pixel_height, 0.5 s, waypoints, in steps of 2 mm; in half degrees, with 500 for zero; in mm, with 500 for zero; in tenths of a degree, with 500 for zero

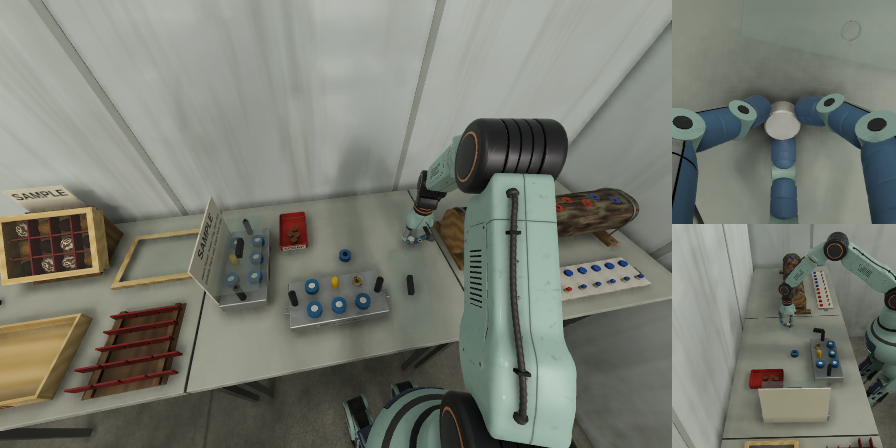R 273 684 523, -1 100 -1, -93 -1 37, 19, tips 0 -19 146, 14 8 146, -15 9 146. Base. Camera 1519, 0 75 66, 100 0 0

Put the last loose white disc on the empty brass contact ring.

R412232435500500500485t500507497i492495496m509495496 B500500500
